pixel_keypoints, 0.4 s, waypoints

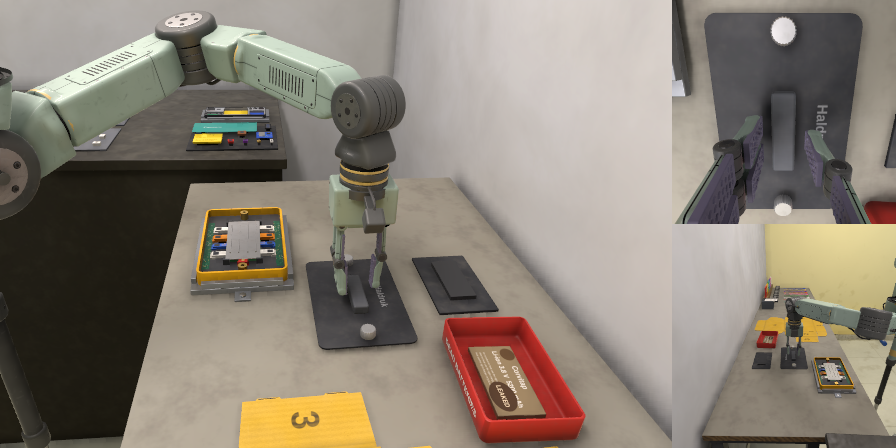R 32 74 740, -3 88 47, 99 -4 14, 36. Base. Camera 459, 3 -88 -47

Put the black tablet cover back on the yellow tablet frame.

R524480511502592510539588510
